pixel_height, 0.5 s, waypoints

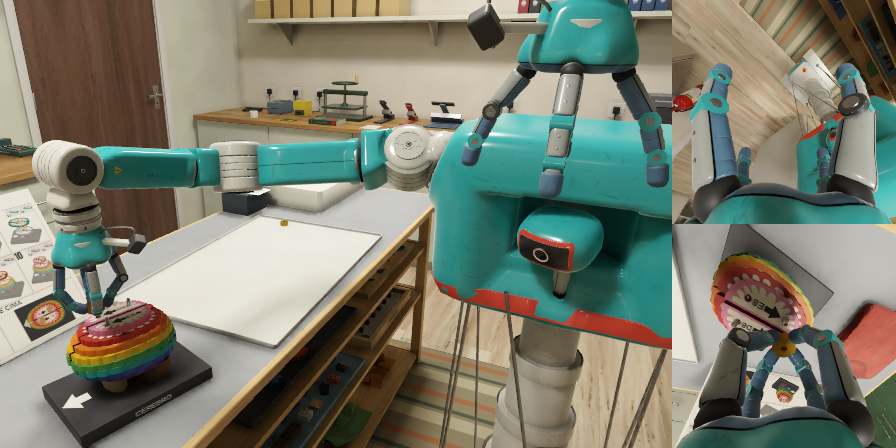R -366 371 647, 0 100 0, -82 0 -57, 18, tips 0 -16 122, 16 0 122, 0 15 122, -15 0 122. L 190 93 404, 0 100 0, -89 0 45, 126, tips 0 73 123, 73 0 123, 0 -73 123, -73 0 123. Base. Camera 550, 0 35 94, 100 -1 0

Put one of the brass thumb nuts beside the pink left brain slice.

R093303178500499500485t500528478i459502460m500460462r540502462 L556162457 B500500500
